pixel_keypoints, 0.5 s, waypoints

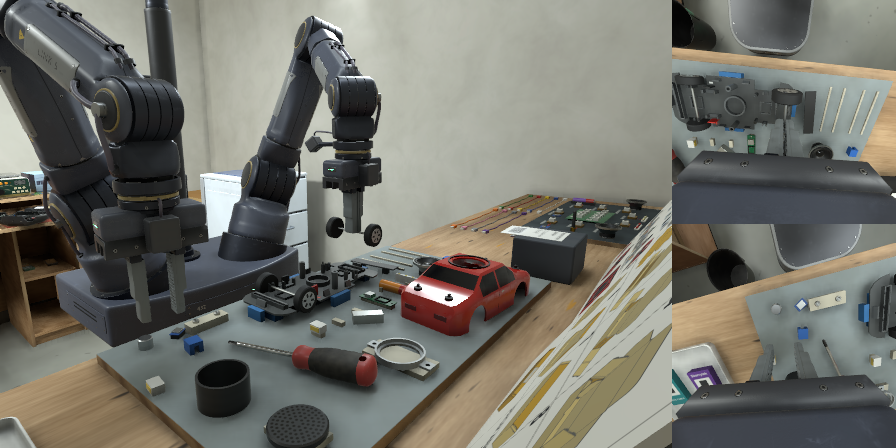R -207 97 512, 1 97 23, 77 -15 62, 28. L 31 3 785, 1 97 24, 66 -19 73, 2. Base. Camera 298, -1 -97 -23

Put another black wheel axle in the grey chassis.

R315472501304629500345612501 L503448480506545478500549482 B500500499
